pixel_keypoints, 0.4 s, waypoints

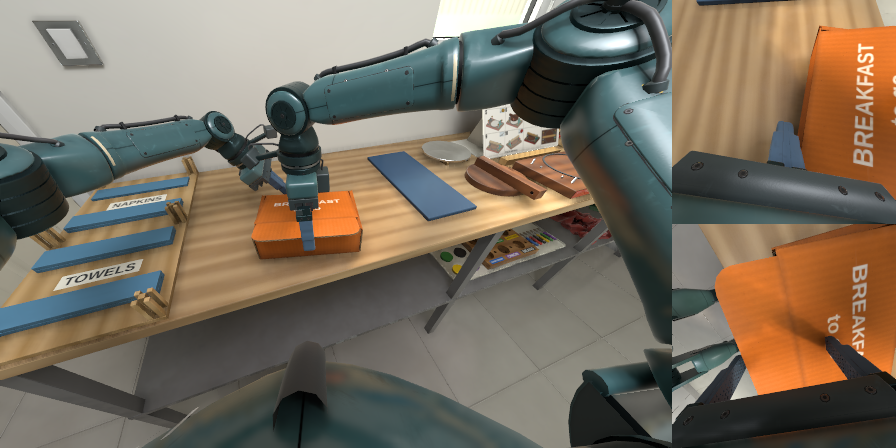R -55 -2 449, 2 77 64, -11 -63 76, 110. L -139 -95 610, 55 47 69, 11 78 -62, 0. Base. Camera 416, 0 -74 -67

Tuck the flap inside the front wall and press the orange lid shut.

R466420517472536509471473517 L427407516459456504460446514 B500500500
